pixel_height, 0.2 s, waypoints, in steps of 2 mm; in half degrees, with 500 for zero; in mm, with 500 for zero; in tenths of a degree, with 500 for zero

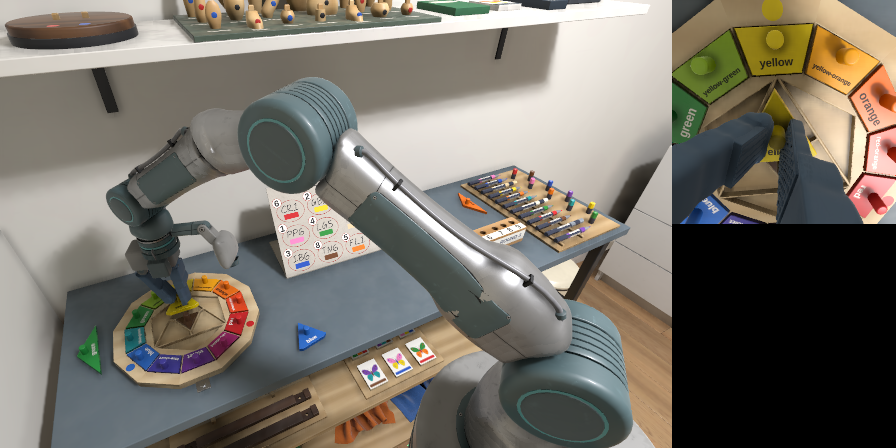R -324 597 546, 5 100 1, 99 -5 11, 11. Base. Camera 1467, 0 59 80, 100 -1 0

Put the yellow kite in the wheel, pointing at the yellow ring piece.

R181297432500500501497 B500500500
